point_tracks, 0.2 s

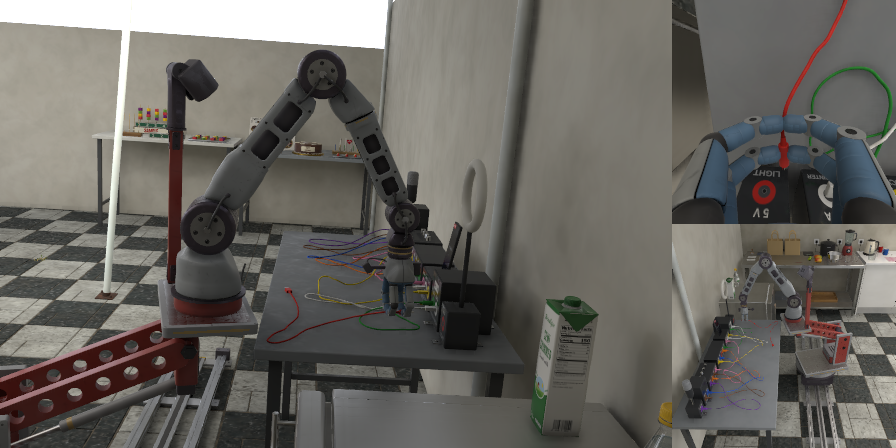R 147 223 1644, -4 97 23, -16 -23 96, 0, tips 18 -6 130, 18 5 131, -18 10 130, -18 -11 130. Base. Camera 1420, 7 -97 -21
0: (397.8, 267.1, 1.617)
1: (395.8, 315.3, 1.635)
2: (393.8, 312.3, 1.654)
3: (0.018, -0.006, 0.130)
4: (0.018, 0.005, 0.131)
5: (-0.018, 0.010, 0.130)
6: (-0.018, -0.011, 0.130)
base: (0.000, 0.000, 0.000)

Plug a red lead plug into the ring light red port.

0: (411.2, 273.7, 1.605)
1: (408.9, 322.4, 1.621)
2: (407.8, 319.4, 1.640)
3: (0.018, 0.012, 0.116)
4: (0.018, -0.022, 0.108)
5: (-0.018, -0.016, 0.110)
6: (-0.018, 0.016, 0.109)
